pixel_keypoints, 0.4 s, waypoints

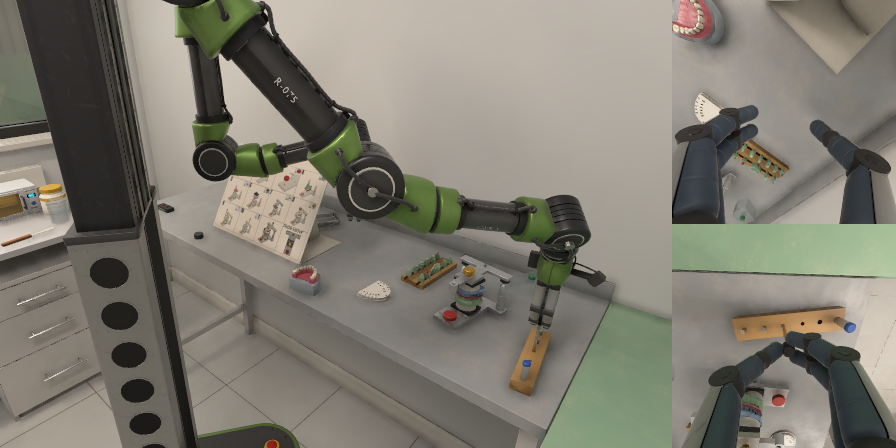R 412 186 879, -3 93 37, -55 29 -78, 3, tips 0 -9 145, 12 10 146, -12 12 146. L 55 -37 1242, 0 91 42, 10 -41 90, 56, tips 0 37 146, 12 -36 146, -12 -36 147. Base. Camera 639, 0 -91 -41

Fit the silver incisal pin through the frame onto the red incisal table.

R719520479707601477704606483t500504499i500497499m500496498 L519418500519470503517488497t500500500i500499500m500500500 B500500500
